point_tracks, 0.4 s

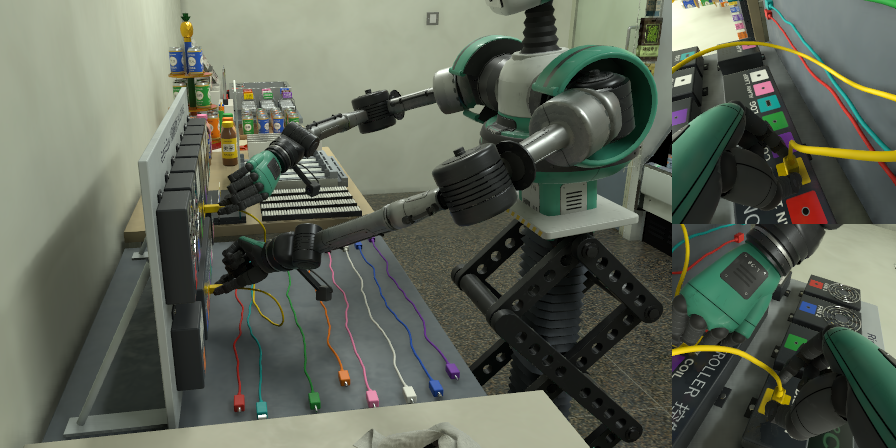R -212 -32 1210, -87 49 -5, 23 31 -92, 11, tips 15 29 124, 15 65 125, 6 44 71, -10 40 64, -22 39 56. L -218 118 1214, -85 52 8, 12 33 -94, 6, tips 16 -33 125, 15 -64 126, 7 -45 63, -10 -43 56, -22 -42 51. Base. Camera 1336, -1 -95 -32
0: (278.4, 175.0, 1.216)
1: (222.4, 203.8, 1.224)
2: (223.5, 208.5, 1.196)
3: (0.015, 0.029, 0.124)
4: (0.015, 0.065, 0.125)
5: (0.006, 0.044, 0.071)
6: (-0.010, 0.040, 0.064)
7: (-0.022, 0.039, 0.056)
10: (273.2, 252.3, 1.205)
11: (219.6, 288.1, 1.202)
12: (220.3, 282.3, 1.226)
13: (0.016, -0.033, 0.125)
14: (0.015, -0.064, 0.126)
15: (0.007, -0.045, 0.063)
16: (-0.010, -0.043, 0.056)
17: (-0.022, -0.042, 0.051)
base: (0.000, 0.000, 0.000)

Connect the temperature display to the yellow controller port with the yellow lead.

0: (294.7, 165.0, 1.218)
1: (239.2, 193.6, 1.232)
2: (240.1, 198.3, 1.200)
3: (0.015, 0.027, 0.124)
4: (0.015, 0.067, 0.125)
5: (0.006, 0.044, 0.074)
6: (-0.010, 0.040, 0.066)
7: (-0.022, 0.039, 0.058)
10: (289.3, 241.8, 1.200)
11: (235.9, 279.4, 1.191)
12: (235.7, 271.9, 1.223)
13: (0.015, -0.025, 0.124)
14: (0.015, -0.066, 0.126)
15: (0.007, -0.043, 0.071)
16: (-0.010, -0.040, 0.064)
17: (-0.022, -0.039, 0.056)
